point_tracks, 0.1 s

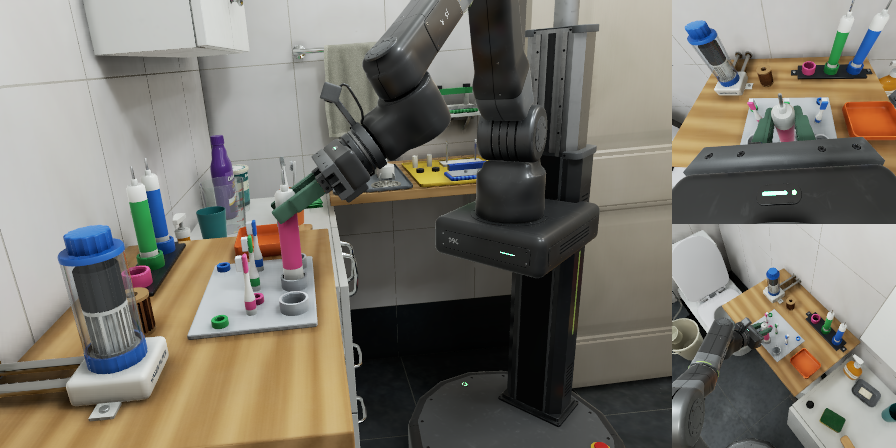R -73 -20 672, -81 59 5, -16 -31 94, 27. Camera 313, -7 -95 -32
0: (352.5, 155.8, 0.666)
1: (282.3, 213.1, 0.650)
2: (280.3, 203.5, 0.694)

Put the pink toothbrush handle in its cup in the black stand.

0: (350.6, 136.5, 0.659)
1: (278.9, 191.2, 0.656)
2: (278.1, 187.6, 0.675)
